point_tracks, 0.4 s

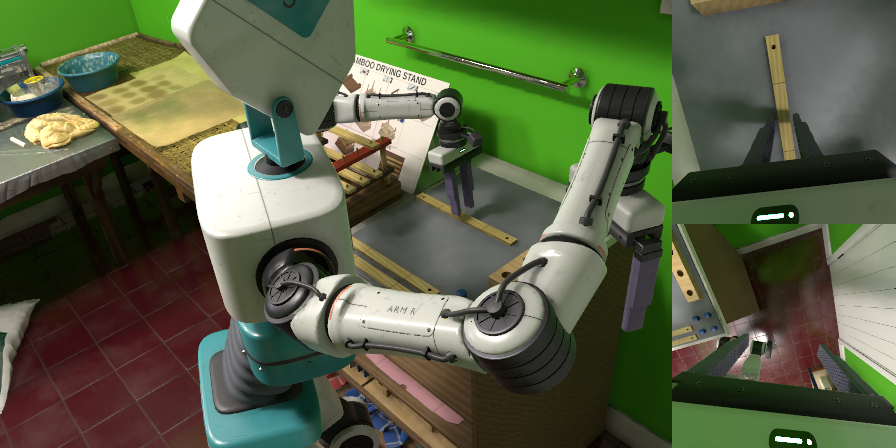R 359 86 871, 13 82 56, 24 52 -82, 128. L 306 -44 1558, 21 86 46, -78 43 -45, 34. Base. Camera 923, -13 -82 -56
0: (610.1, 213.5, 0.804)
1: (570.7, 255.9, 0.931)
2: (634.2, 322.3, 0.810)
10: (455.3, 159.9, 1.503)
11: (453.8, 209.7, 1.546)
12: (469.2, 200.3, 1.570)
base: (0.000, 0.000, 0.000)

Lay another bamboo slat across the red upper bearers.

0: (610.3, 213.3, 0.804)
1: (570.9, 255.8, 0.931)
2: (634.4, 322.1, 0.810)
10: (455.7, 168.7, 1.515)
11: (454.2, 217.8, 1.558)
12: (469.5, 208.4, 1.583)
